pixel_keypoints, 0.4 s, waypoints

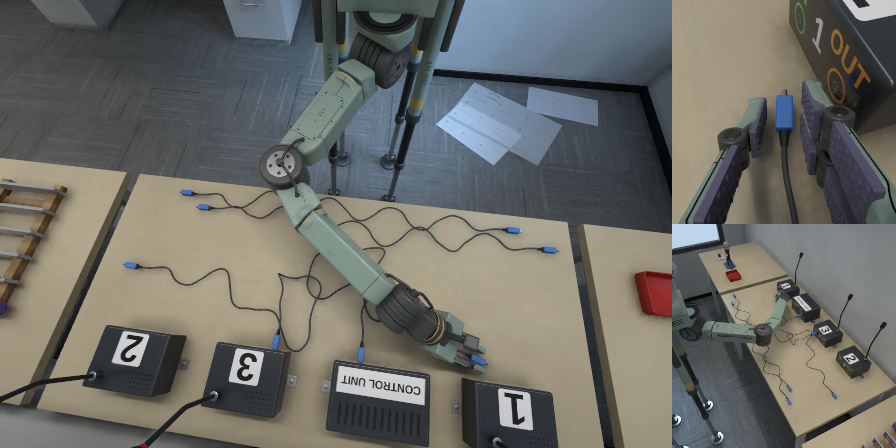R 301 288 650, 75 54 39, -43 84 -33, 26. Base. Camera 1495, -2 -38 -93

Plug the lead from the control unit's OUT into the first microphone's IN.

R603664501637689495635703508
